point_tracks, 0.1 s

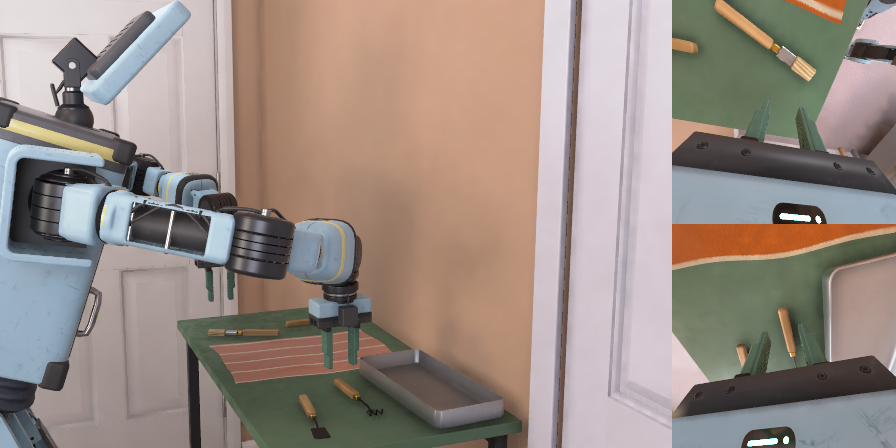R 9 258 1591, 1 99 17, 91 -8 41, 40. L -273 168 1979, 1 99 16, -94 6 -34, 36. Base. Camera 579, 0 -99 -17
0: (339.2, 297.4, 1.571)
1: (325.2, 360.9, 1.579)
2: (353.7, 356.3, 1.603)
10: (218.2, 244.3, 1.959)
11: (208.0, 295.1, 1.969)
12: (231.2, 293.0, 1.988)
base: (0.000, 0.000, 0.000)

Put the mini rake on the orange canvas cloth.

0: (342.2, 305.0, 1.558)
1: (328.2, 369.0, 1.566)
2: (356.9, 364.2, 1.591)
10: (218.2, 244.3, 1.959)
11: (208.0, 295.2, 1.970)
12: (231.2, 293.0, 1.988)
